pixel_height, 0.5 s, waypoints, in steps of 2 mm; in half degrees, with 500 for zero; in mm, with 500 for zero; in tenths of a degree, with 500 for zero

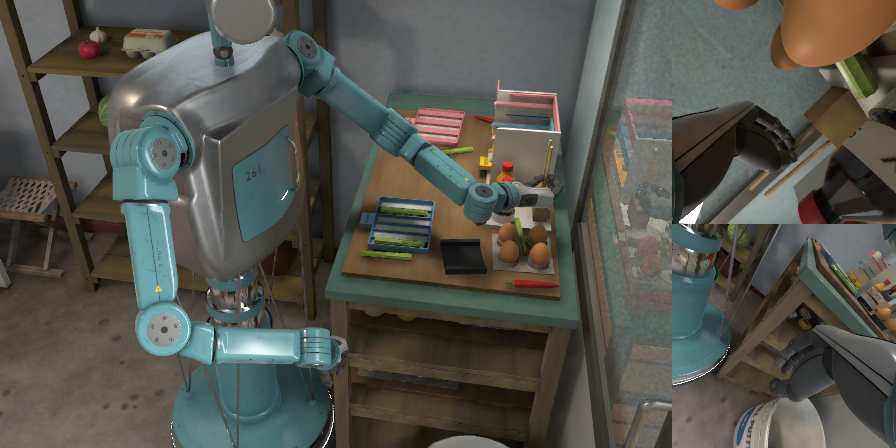R -38 1153 1014, 0 100 0, 42 0 91, 19, tips 15 30 124, 24 64 125, 6 64 126. L 479 911 1400, 45 1 89, -89 -8 45, 4, tips 15 -38 124, 24 -57 125, 6 -55 125. Base. Camera 1836, -2 59 81, 100 3 0

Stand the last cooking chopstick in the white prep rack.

R331375342500500500501t500500500i500500500m500500500 L544179463500500500509t500505500i500495500m500495500
